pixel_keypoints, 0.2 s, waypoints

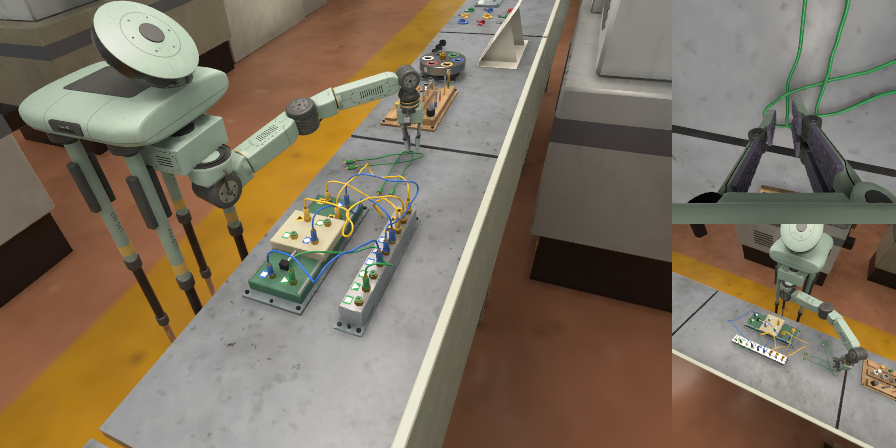R 274 -285 1629, 17 78 61, -95 -3 31, 20. Base. Camera 893, -9 -77 -63

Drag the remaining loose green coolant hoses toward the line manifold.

R572341508581386507570386507 B500500500
